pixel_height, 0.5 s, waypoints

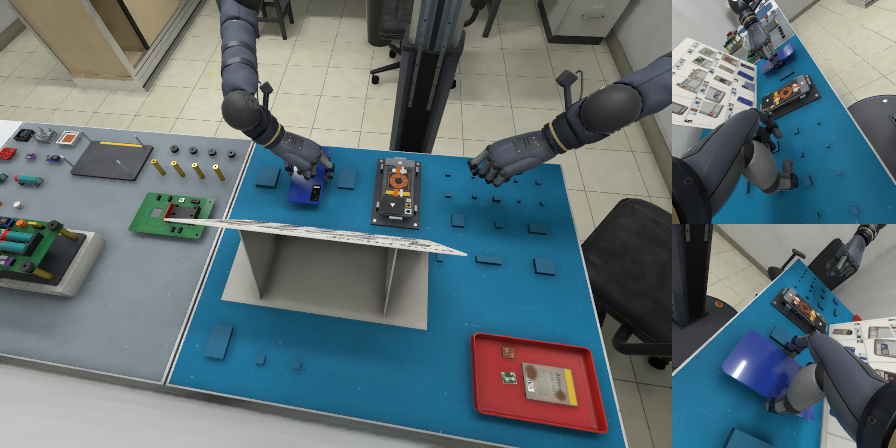R -100 615 494, 0 100 0, 99 0 -13, 74, tips 15 3 125, 23 91 125, 6 92 125, -10 40 59, -21 39 54. L 303 564 429, 0 100 7, 100 0 1, 22, tips 17 -21 106, 17 -72 108, 6 -44 74, -10 -40 66, -21 -39 60. Base. Camera 649, -5 87 49, 100 5 0

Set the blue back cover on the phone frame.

R307169044500500500485t500518500i499489500m500493500r499501498l500501498 L491174085500500500499t500500500i500500500m500500500r500500500l500500499 B500500500
